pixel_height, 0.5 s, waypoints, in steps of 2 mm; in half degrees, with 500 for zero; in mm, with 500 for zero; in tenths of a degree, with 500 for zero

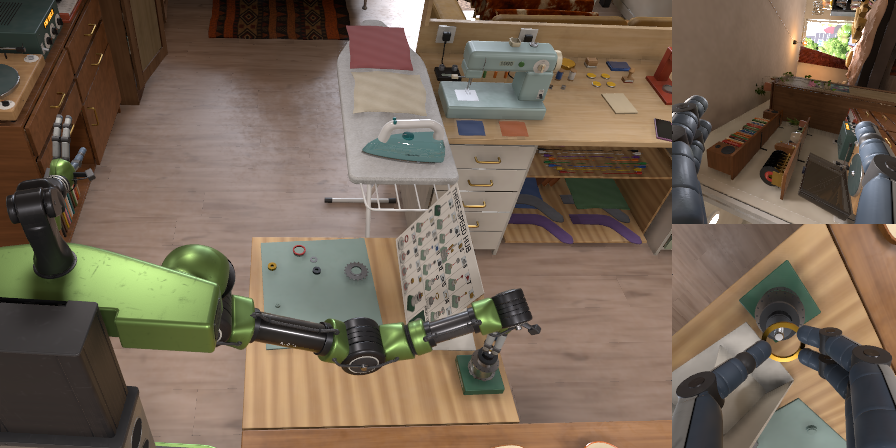R 488 1275 858, -1 100 0, -45 -1 -89, 23, tips 0 -20 145, 12 20 147, -12 20 147. L -628 1028 1281, 3 -32 95, 1 95 32, 126, tips 0 75 145, 12 -74 147, -12 -74 147. Base. Camera 2203, 5 71 70, 100 -7 0

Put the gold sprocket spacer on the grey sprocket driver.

R490347448500501499485t500504500i500497499m500496499 L072136588500500500500 B500500500
